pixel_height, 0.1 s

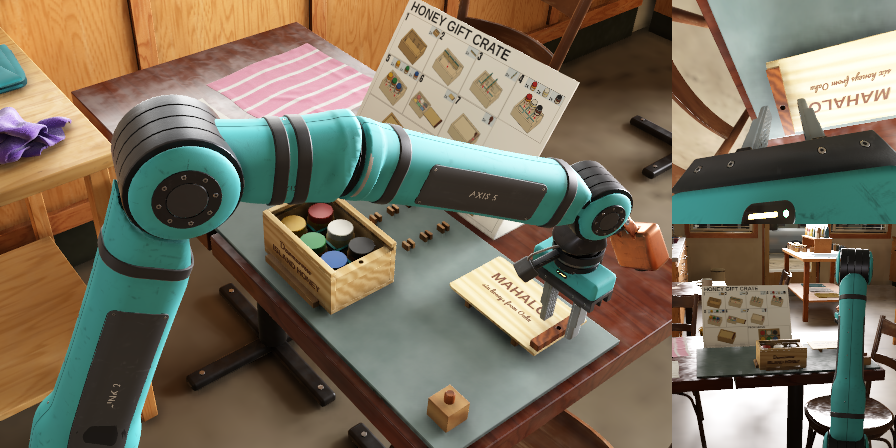R 337 878 859, 0 100 0, -60 0 80, 38. Camera 934, 0 63 78, 100 -1 0

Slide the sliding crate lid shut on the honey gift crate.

R558326043
